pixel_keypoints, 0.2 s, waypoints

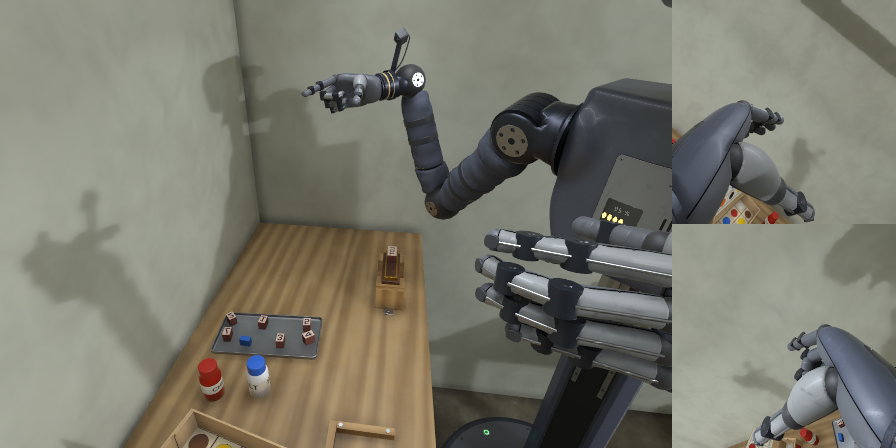R -10 -262 828, -45 56 -69, -89 -26 37, 72, tips 15 -12 123, 15 105 124, 6 44 75, -10 40 68, -22 38 64. L 145 10 269, -59 -28 76, 80 -12 59, 96, tips 15 12 123, 21 -106 124, 4 -106 125, -13 -107 122, -28 -104 102. Base. Camera 737, -1 -86 -51

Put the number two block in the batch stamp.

R517283500511316502475306499t500505501i500490501m500500500r500500498l500501495 L911643499 B499500500
